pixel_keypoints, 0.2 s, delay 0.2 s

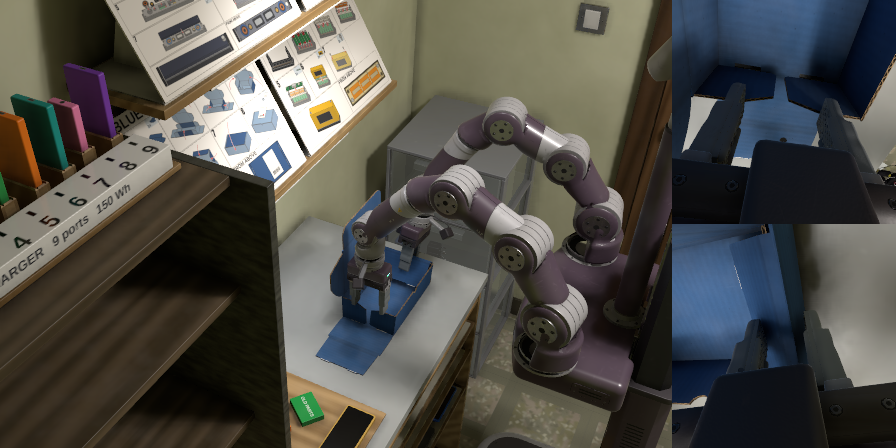R 188 100 2013, -16 86 49, 48 -36 80, 34. L 81 189 1853, 3 80 59, 87 27 -41, 64. Base. Camera 1347, -1 -80 -60

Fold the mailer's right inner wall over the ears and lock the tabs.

R575510496566568511573554503 L532567475542627483524624469 B500500500
